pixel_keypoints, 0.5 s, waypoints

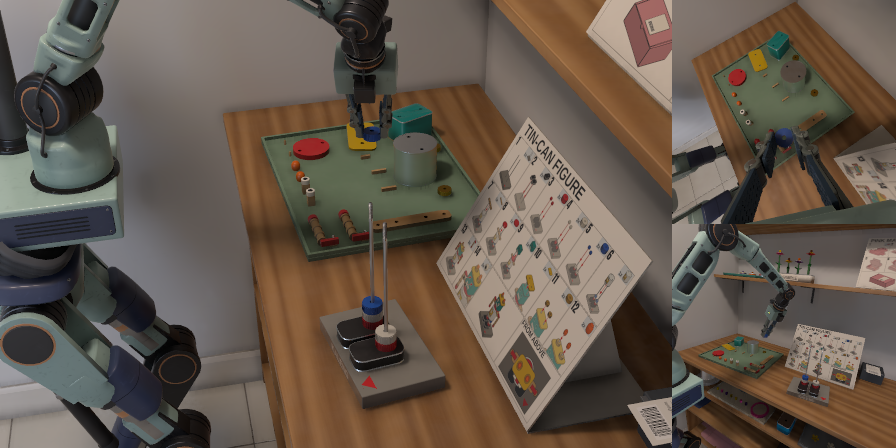R 60 -166 1697, 8 50 86, 99 3 -11, 27. Base. Camera 1012, -4 -84 -54

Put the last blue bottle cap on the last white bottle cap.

R512286395532360397542366392 B500500500
